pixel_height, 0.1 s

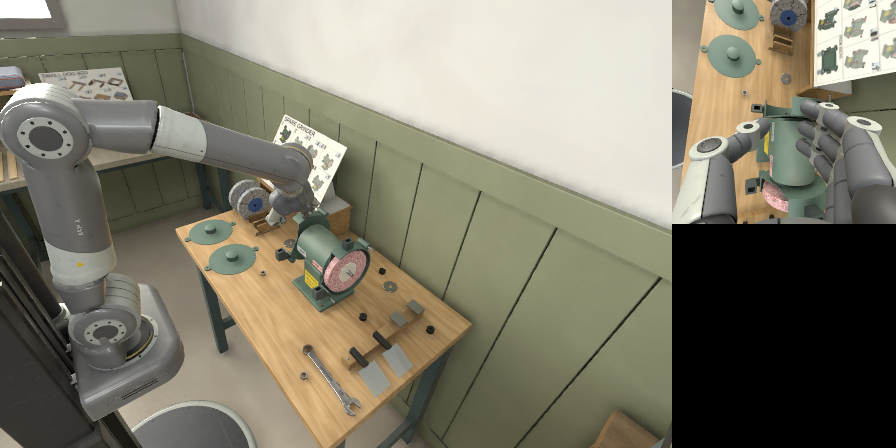R -101 558 821, -8 82 57, 73 -34 59, 38, tips 0 -32 176, 30 29 178, 0 30 178, -30 29 178. Base. Camera 882, 3 58 81, 100 -5 0

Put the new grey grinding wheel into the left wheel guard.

R282206318495484491499t500500500i500500500m500500500r500500500 B500500500
